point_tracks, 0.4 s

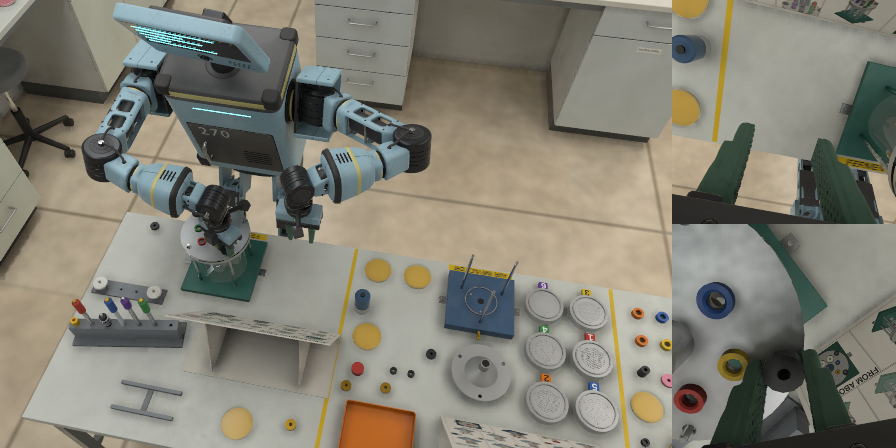R -310 70 1582, -1 59 81, 80 49 -35, 28. L -92 33 1491, 0 59 81, -98 -16 12, 45. Base. Camera 1539, 0 -59 -81
0: (217.9, 222.8, 1.485)
1: (218.3, 243.7, 1.590)
2: (230.9, 252.4, 1.574)
10: (298.0, 207.4, 1.394)
11: (288.3, 233.3, 1.495)
12: (312.2, 237.4, 1.487)
base: (0.000, 0.000, 0.000)

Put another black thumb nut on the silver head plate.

0: (218.1, 223.5, 1.488)
1: (222.4, 246.6, 1.588)
2: (227.1, 250.7, 1.581)
10: (297.9, 207.3, 1.394)
11: (288.3, 233.2, 1.495)
12: (312.1, 237.3, 1.487)
